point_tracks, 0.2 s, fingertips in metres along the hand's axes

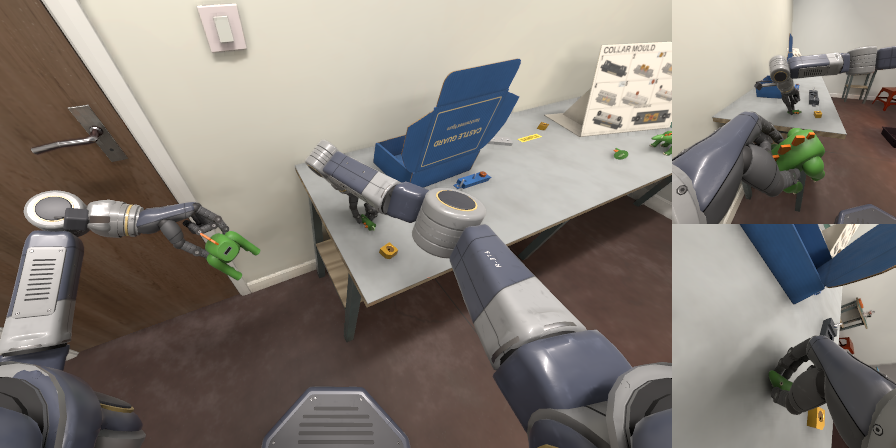R 86 -20 720, 10 83 55, 88 -33 34, 17, tips 15 29 124, 24 61 125, 6 61 126, -10 40 64, -21 39 58. L -251 40 505, 64 67 38, -59 74 -31, 23, tips 17 -20 124, 14 -72 125, 6 -46 62, -10 -43 56, -22 -42 51. Base. Head 0 49. Camera 1326, 0 -66 -75
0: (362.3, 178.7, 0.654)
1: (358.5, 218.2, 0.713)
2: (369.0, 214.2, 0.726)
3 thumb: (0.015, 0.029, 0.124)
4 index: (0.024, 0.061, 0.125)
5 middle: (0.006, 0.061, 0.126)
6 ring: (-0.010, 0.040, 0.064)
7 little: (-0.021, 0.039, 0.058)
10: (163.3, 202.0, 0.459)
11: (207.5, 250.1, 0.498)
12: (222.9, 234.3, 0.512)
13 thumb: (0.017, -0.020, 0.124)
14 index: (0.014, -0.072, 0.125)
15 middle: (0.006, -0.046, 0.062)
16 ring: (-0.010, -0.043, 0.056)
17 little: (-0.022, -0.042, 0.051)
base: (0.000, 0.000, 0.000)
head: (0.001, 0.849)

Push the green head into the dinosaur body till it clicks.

0: (362.4, 178.9, 0.654)
1: (360.8, 217.5, 0.716)
2: (367.0, 215.1, 0.724)
3 thumb: (0.016, 0.041, 0.121)
4 index: (0.023, 0.056, 0.124)
5 middle: (0.006, 0.055, 0.123)
6 ring: (-0.010, 0.040, 0.061)
7 little: (-0.020, 0.040, 0.055)
10: (163.2, 201.8, 0.459)
11: (210.1, 247.3, 0.500)
12: (220.3, 236.8, 0.509)
13 thumb: (0.021, -0.061, 0.107)
14 index: (0.022, -0.029, 0.105)
16 ring: (-0.011, -0.042, 0.056)
head: (0.003, 0.850)
